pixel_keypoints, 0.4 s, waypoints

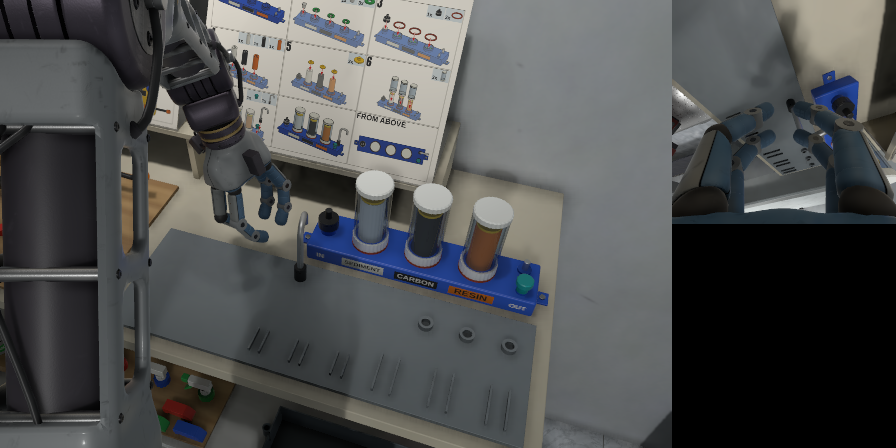R -109 -3 871, 25 75 62, 62 -61 49, 21, tips 18 -18 147, 18 18 147, -18 19 146, -18 -18 146. Camera 748, 2 -70 -72

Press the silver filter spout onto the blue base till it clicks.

R423366469425473488449465472t500500500i500499500m500499500r500500500
